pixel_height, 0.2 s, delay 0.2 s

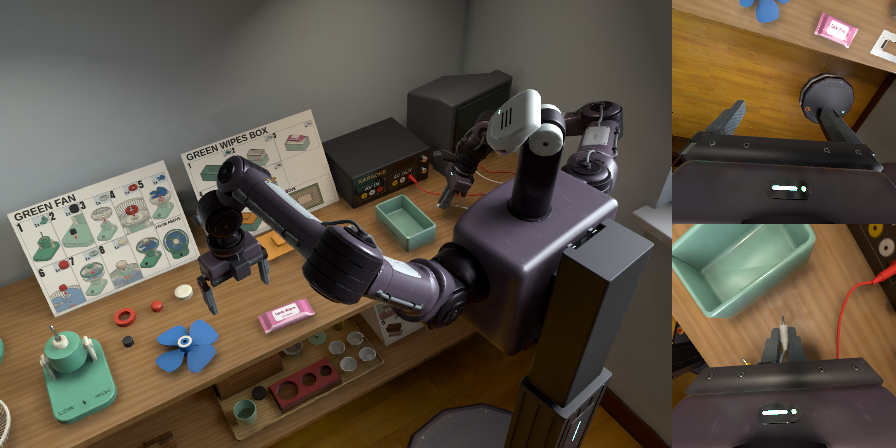R 256 1198 1393, -39 92 -4, -3 4 100, 11. L -242 900 799, 0 100 0, 78 0 62, 110. Base. Camera 1254, -4 67 74, 100 5 0

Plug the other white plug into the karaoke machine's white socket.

R429191055506571497490 L238292354 B500500500
